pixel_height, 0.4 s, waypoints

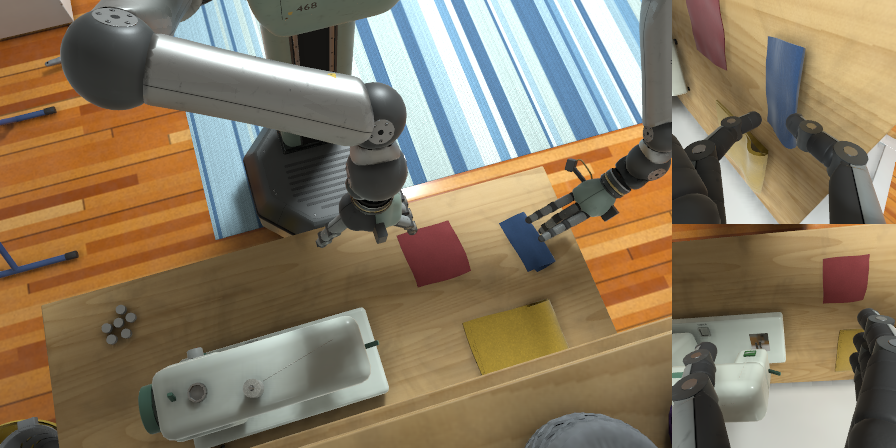R 53 854 266, 0 100 -1, 96 0 28, 126, tips 0 -75 145, 23 74 147, 0 74 147, -23 74 147. L 482 1143 360, -57 75 -34, 68 66 32, 22, tips 0 11 145, 23 -104 128, 0 -29 146, -23 -104 128. Camera 1196, 0 95 30, 100 0 0

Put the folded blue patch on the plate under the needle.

R365228341500500500500 L549226062465552476501t500500500i500500500m500500500r500500500
